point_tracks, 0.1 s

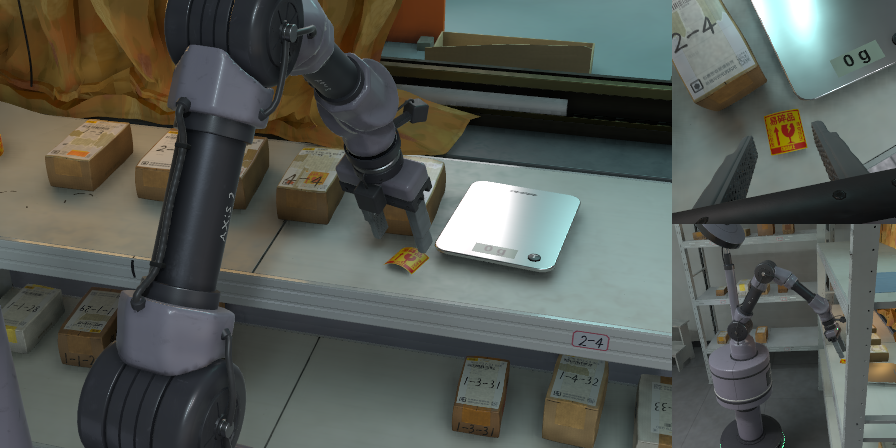R 89 14 1376, 25 61 75, 83 27 -49, 59. Camera 765, -2 -86 -51
0: (382.0, 176.0, 1.285)
1: (376.0, 225.3, 1.395)
2: (425.9, 241.3, 1.356)

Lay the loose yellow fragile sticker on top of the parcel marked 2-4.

0: (386.9, 190.0, 1.306)
1: (380.7, 237.1, 1.416)
2: (430.0, 253.3, 1.377)
